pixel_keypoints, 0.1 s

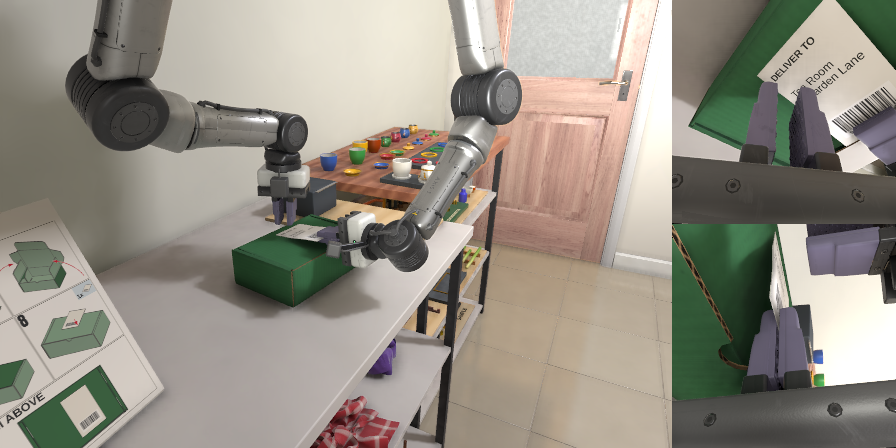R -17 21 928, -79 -10 60, -11 -95 -30, 0. L -103 -15 946, -1 92 38, 99 6 -11, 14. Base. Camera 457, -1 -93 -37

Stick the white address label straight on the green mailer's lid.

R541526500491519499490509501 L453408517463492516447491516 B500500500
